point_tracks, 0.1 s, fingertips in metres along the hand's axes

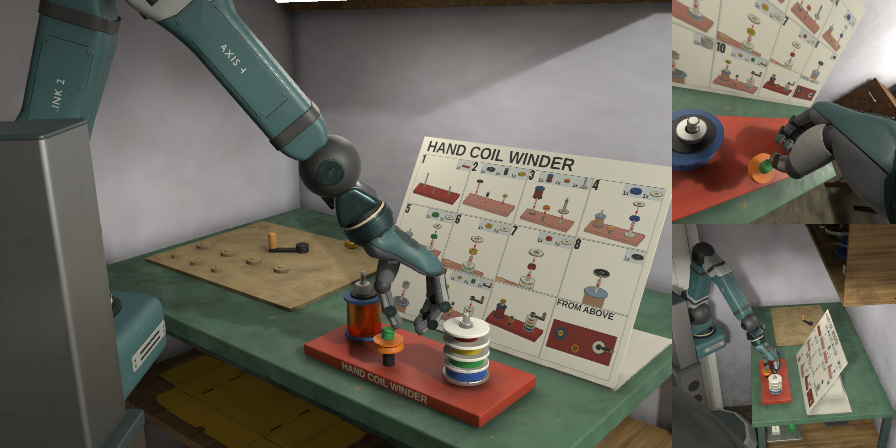R 93 128 992, -6 96 29, 100 5 5, 15, tips 15 35 122, 24 65 125, 6 65 125. Base. Camera 495, -4 -96 -29
0: (413.5, 233.5, 0.957)
1: (392.2, 319.5, 0.991)
2: (418.7, 320.5, 0.993)
3 thumb: (0.015, 0.035, 0.122)
4 index: (0.024, 0.065, 0.125)
5 middle: (0.006, 0.065, 0.125)
base: (0.000, 0.000, 0.000)

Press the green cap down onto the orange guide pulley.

0: (409.5, 249.5, 0.962)
1: (380.5, 334.3, 0.995)
2: (422.1, 336.0, 0.998)
3 thumb: (0.014, 0.014, 0.127)
5 middle: (0.006, 0.064, 0.125)
